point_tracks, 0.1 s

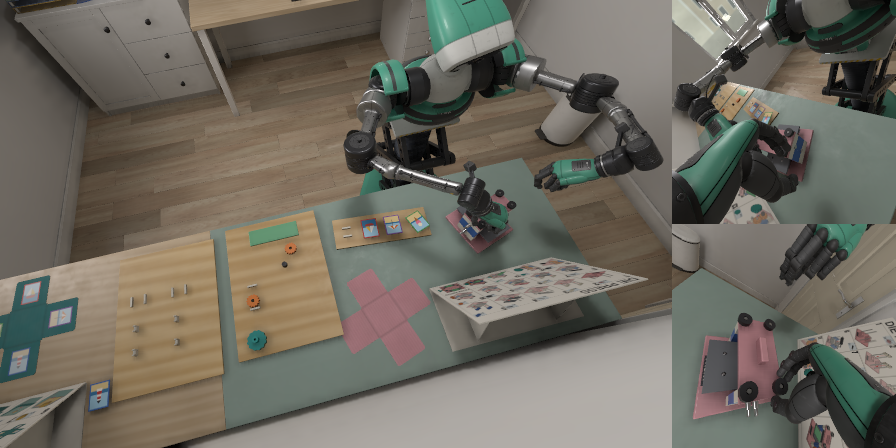R 450 -2 980, 3 44 90, 100 4 -5, 28, tips 15 26 124, 23 69 125, 7 69 125, -10 40 66, -21 39 59. L 631 -116 944, 4 43 90, 97 22 -14, 34, tips 15 -22 124, 23 -71 126, 7 -71 125, -10 -40 66, -22 -39 59. Base. Camera 1021, -4 -43 -90
0: (498.7, 203.0, 0.872)
1: (473.7, 221.9, 0.981)
2: (489.7, 222.5, 0.979)
3: (0.015, 0.026, 0.124)
4: (0.023, 0.069, 0.125)
5: (0.007, 0.069, 0.125)
6: (-0.010, 0.040, 0.066)
7: (-0.021, 0.039, 0.059)
10: (574.6, 159.0, 0.836)
11: (558.4, 185.6, 0.940)
12: (538.9, 182.0, 0.948)
13: (0.015, -0.022, 0.124)
14: (0.023, -0.071, 0.126)
15: (0.007, -0.071, 0.125)
16: (-0.010, -0.040, 0.066)
17: (-0.022, -0.039, 0.059)
base: (0.000, 0.000, 0.000)

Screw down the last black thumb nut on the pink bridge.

0: (499.0, 203.1, 0.872)
1: (475.4, 225.3, 0.976)
2: (488.3, 219.3, 0.984)
3: (0.014, 0.026, 0.124)
5: (0.007, 0.068, 0.125)
10: (574.7, 159.3, 0.836)
11: (558.4, 185.8, 0.941)
12: (539.1, 182.2, 0.948)
15: (0.006, -0.072, 0.125)
17: (-0.021, -0.039, 0.059)
